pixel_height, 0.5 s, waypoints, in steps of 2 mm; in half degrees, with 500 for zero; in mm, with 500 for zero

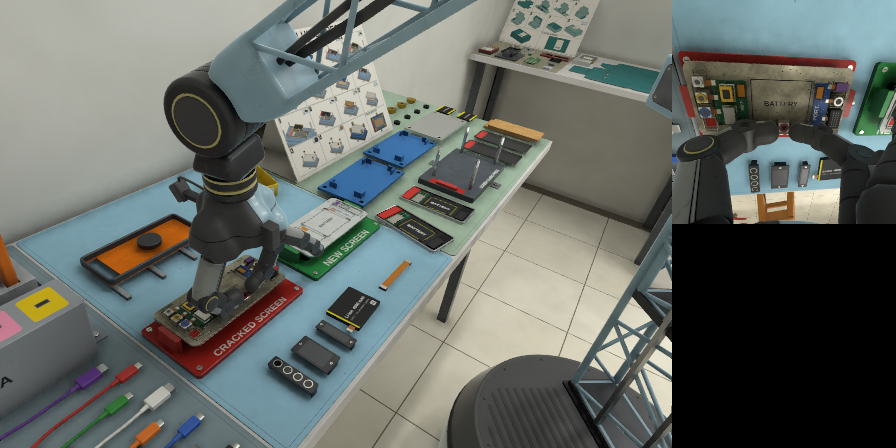R -84 444 466, 5 100 9, 57 -10 82, 10, tips 0 -18 158, 30 124 157, 0 15 161, -30 124 157. Camera 1285, 5 56 83, 100 -10 0

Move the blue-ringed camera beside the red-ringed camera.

R208300429t500500500i500500500m500500500r500500500
